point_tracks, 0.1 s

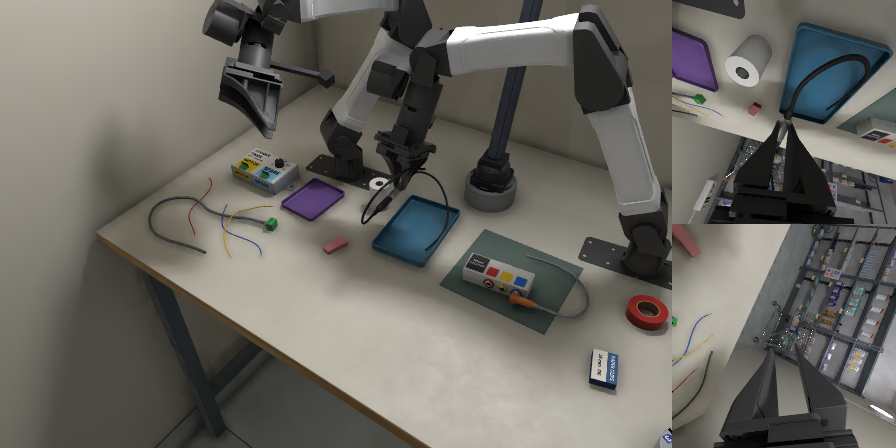R -111 -163 951, -7 93 -36, 29 -33 -90, 27. L 122 -77 1041, -28 90 34, 83 40 -38, 13. Camera 740, -7 -75 -66
0: (277.3, 69.2, 0.994)
1: (267.1, 134.1, 0.972)
2: (272.3, 120.7, 0.929)
10: (421.4, 120.1, 1.000)
11: (408.0, 185.2, 1.035)
12: (392.6, 178.7, 1.047)

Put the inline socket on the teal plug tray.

0: (277.2, 69.1, 0.994)
1: (267.1, 134.0, 0.972)
2: (272.3, 120.5, 0.929)
10: (419.3, 133.9, 1.019)
11: (407.5, 197.6, 1.051)
12: (396.7, 193.8, 1.060)
